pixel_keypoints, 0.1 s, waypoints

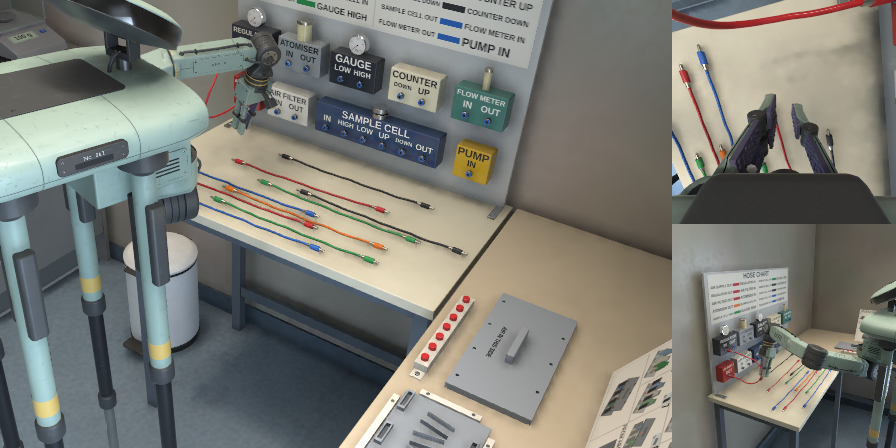R -257 -276 2001, -31 68 67, 68 -33 65, 20. Base. Camera 984, 8 -84 -54

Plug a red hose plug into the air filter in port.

R417318500402373498409367497 B500500500
